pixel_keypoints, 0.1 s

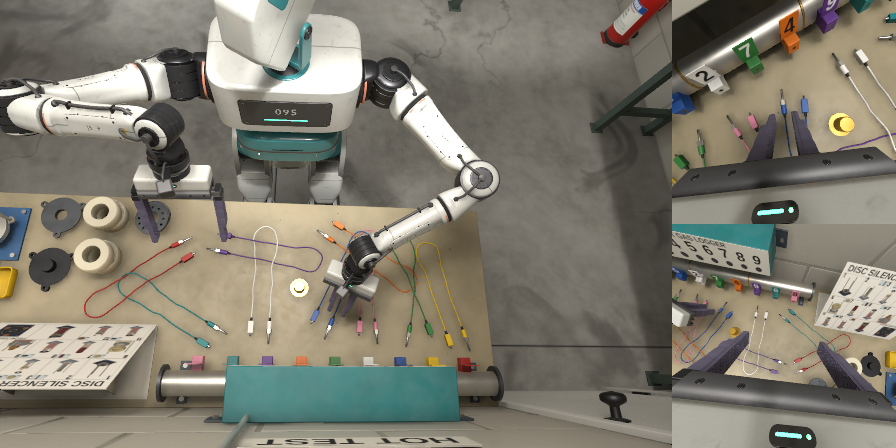R -306 22 849, -6 71 70, -100 1 -10, 128. L 5 233 1117, -24 66 72, -92 -39 5, 29. Base. Camera 1214, 9 -32 -94

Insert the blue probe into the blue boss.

R342449500 L512592503493621503508632503 B500500500
